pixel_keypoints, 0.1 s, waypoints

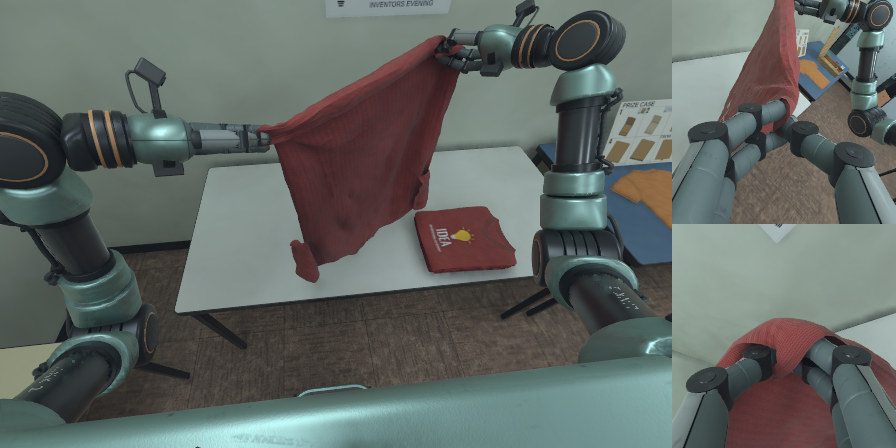R 227 -355 546, -55 -43 72, 71 20 67, 0, tips 0 -7 146, 12 2 147, -12 4 147. L -110 -121 378, 81 -19 56, 59 26 -77, 0, tips 0 2 145, 12 -7 147, -12 -3 146. Base. Head -6 54. Camera 929, 0 -58 -81

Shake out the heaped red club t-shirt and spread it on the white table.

R668238500607237500611246500t500531479i500474485m500474485 L325373499426372499421372499t500470479i500526485m500523487 B499482512 E496501
